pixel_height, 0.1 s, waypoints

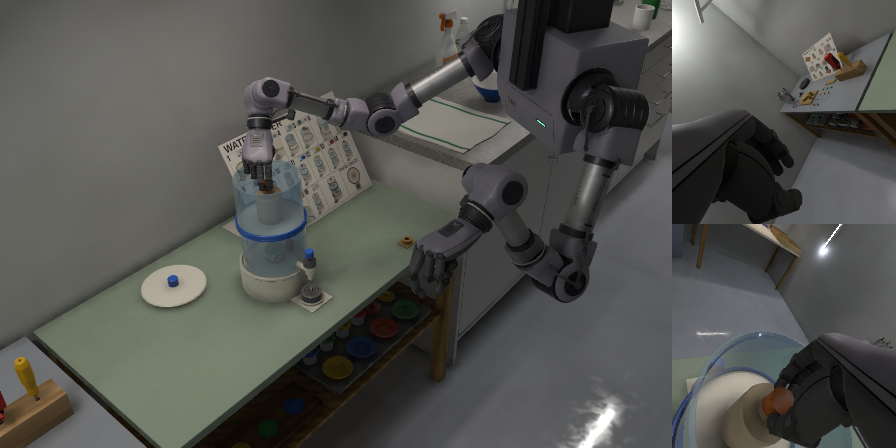R -203 917 1518, 0 100 0, -2 0 -100, 23, tips 15 28 124, 22 66 125, 5 66 125, -11 40 64, -27 38 57. L 148 808 953, -15 93 -33, 91 26 32, 24, tips 15 -27 124, 22 -67 126, 5 -66 125, -11 -40 66, -27 -38 59. Base. Camera 1245, -2 57 82, 100 3 0

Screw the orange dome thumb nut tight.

R267182327500582500485t502517495i499490498m500492498r500500495l500500496 L428287437500500500501t500500500i500500500m500500500r500500500l500500500 B500500500
